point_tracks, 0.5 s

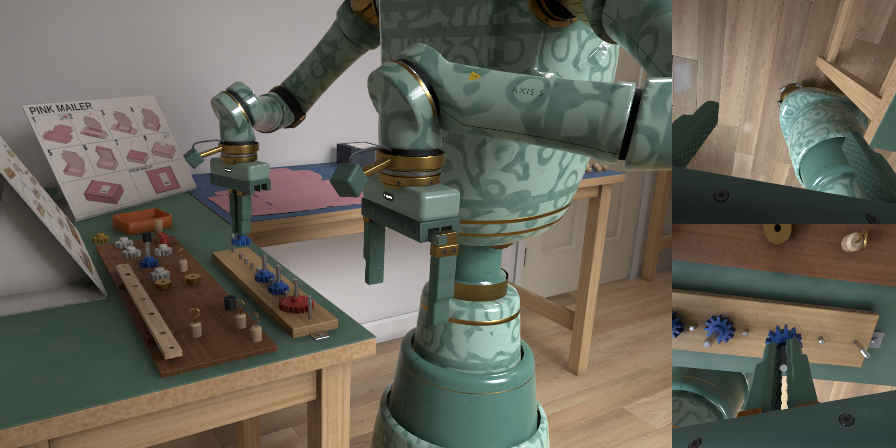R -170 5 1095, -1 96 28, -74 -20 64, 7. L 72 72 654, -1 96 28, -47 -25 85, 110. Base. Camera 403, 1 -96 -28
0: (238.2, 159.6, 1.062)
1: (245.0, 227.4, 1.087)
2: (235.4, 224.5, 1.104)
10: (408.1, 180.2, 0.620)
11: (371.3, 270.8, 0.709)
12: (440.0, 313.1, 0.599)
base: (0.000, 0.000, 0.000)

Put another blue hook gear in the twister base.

0: (247.9, 176.3, 1.064)
1: (253.7, 243.2, 1.091)
2: (246.3, 240.9, 1.103)
10: (407.9, 180.3, 0.620)
11: (371.2, 270.9, 0.709)
12: (439.8, 313.2, 0.599)
